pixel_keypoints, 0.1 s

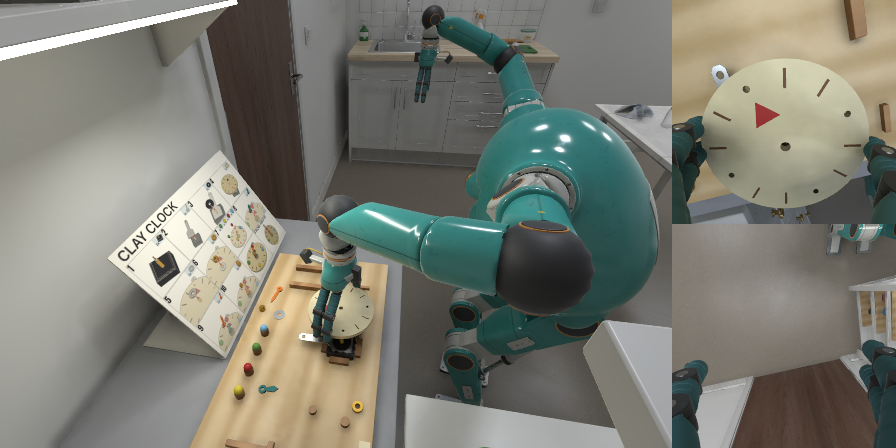R 322 -483 1249, 3 79 61, -37 57 -73, 126, tips 0 -75 146, 12 74 147, -12 74 147. L 8 173 705, 1 79 61, 50 -53 68, 126, tips 0 76 145, 12 -71 146, -12 -72 146. Base. Camera 645, -3 -79 -61

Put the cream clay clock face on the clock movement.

R590249500589294500582311500 L502581453523614447481679468t500473507i500520504m500521505 B500500500
